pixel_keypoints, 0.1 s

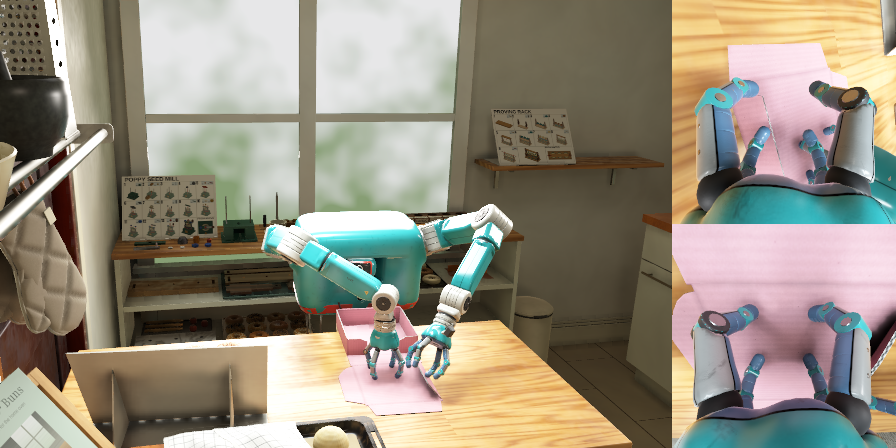R 135 412 1805, 0 97 26, 81 16 -57, 74, tips 0 -44 123, 42 0 123, 0 44 123, -44 0 123. L 232 389 1704, -46 84 -28, -51 -51 -69, 63, tips 0 43 123, 43 0 123, 0 -33 121, -43 0 123. Base. Camera 891, 2 -96 -27

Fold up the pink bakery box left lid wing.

R547662502531712503562728501t500500500i501500501m500501500r500500500 L600662499576717502587730500t500499500i500500500m500505500r500500500 B500500500
